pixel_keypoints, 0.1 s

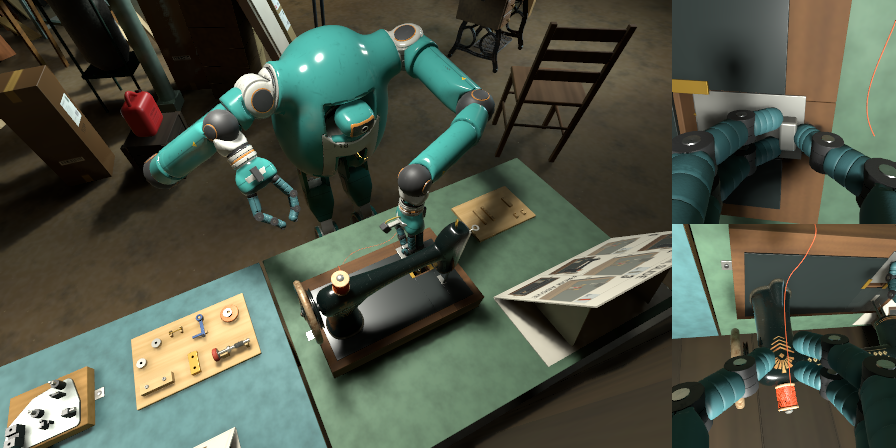R -112 -11 763, 54 80 25, 78 -59 22, 12, tips 0 -15 145, 12 14 146, -12 14 146. L 191 59 924, 8 66 74, -40 -66 63, 7, tips 0 15 145, 12 -9 146, -12 -9 147. Base. Camera 867, -6 -59 -80

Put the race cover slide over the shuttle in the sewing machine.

R418424500445496501454486499t500500500i500500500m500500500 L575491494569532492572539497t500486494i500510495m500511494 B500500500
